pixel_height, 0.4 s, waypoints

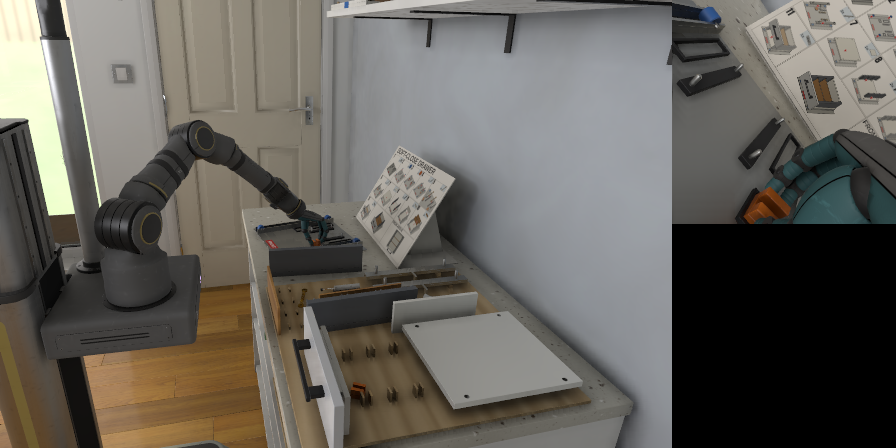R -51 598 1353, 14 99 -4, 89 -11 43, 16, tips 13 24 104, 20 53 105, 5 53 105. Base. Camera 627, 1 37 93, 100 -2 0

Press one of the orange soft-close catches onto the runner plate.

R316240026505500514486t502522492i498490496m499489495 B500500500
